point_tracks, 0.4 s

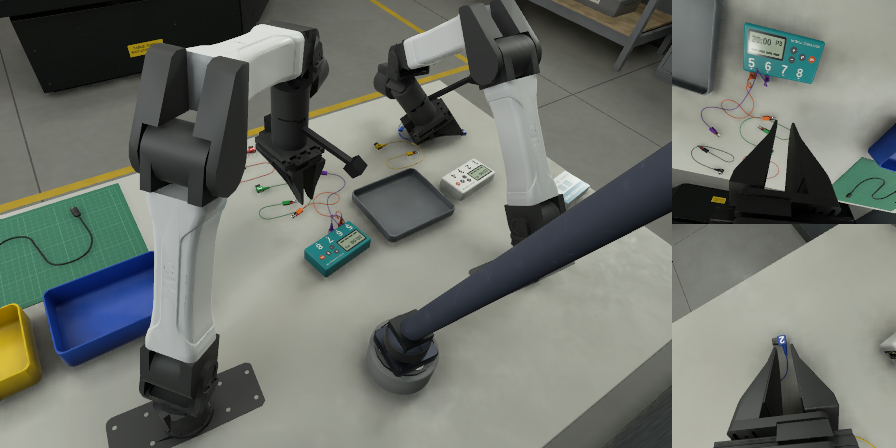R 284 -225 1059, 57 45 69, 21 73 -65, 18. L -52 -48 765, -8 67 74, -74 46 -50, 18. Camera 631, 6 -68 -73
0: (434.9, 94.1, 0.977)
1: (453.2, 122.5, 1.071)
2: (459.4, 132.1, 1.047)
10: (307.3, 137.2, 0.676)
11: (295.8, 199.4, 0.755)
12: (313.0, 189.9, 0.774)

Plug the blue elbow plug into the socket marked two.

0: (435.1, 96.2, 0.980)
1: (453.3, 124.2, 1.075)
2: (459.4, 133.9, 1.050)
